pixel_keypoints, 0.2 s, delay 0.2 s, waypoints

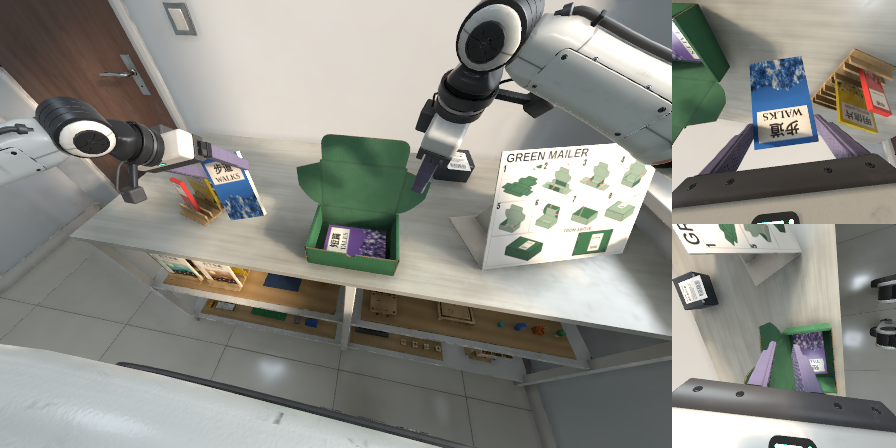R 178 -92 463, 5 42 90, -49 80 -35, 30. L -279 -136 554, 27 -2 96, -95 11 28, 109. Base. Head 11 49. Camera 1315, 0 -66 -75

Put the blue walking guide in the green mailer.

R607365501588420501580446500 L380389472397453446436410499 B499500500 E501499
